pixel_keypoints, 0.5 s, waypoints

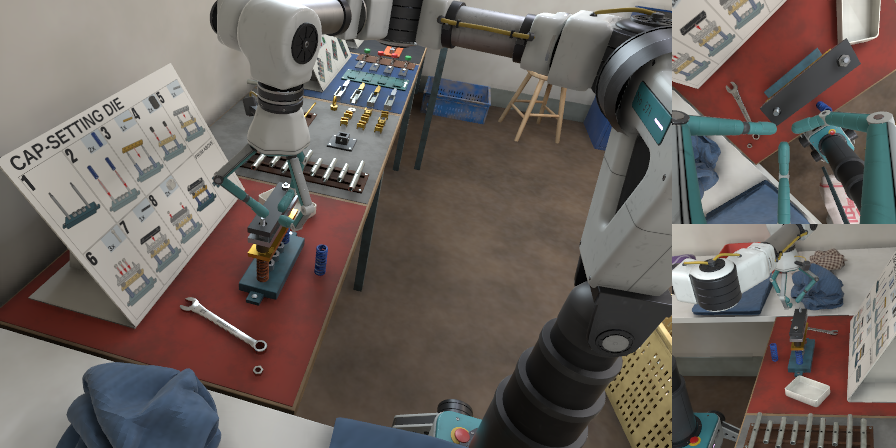R -94 5 737, -10 80 59, 99 1 16, 23, tips 0 -18 167, 16 9 167, -16 9 167. Base. Camera 597, 9 -79 -60

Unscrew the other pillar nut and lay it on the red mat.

R450356618443441628454458590t500500500i500500500m500500500 B500500500
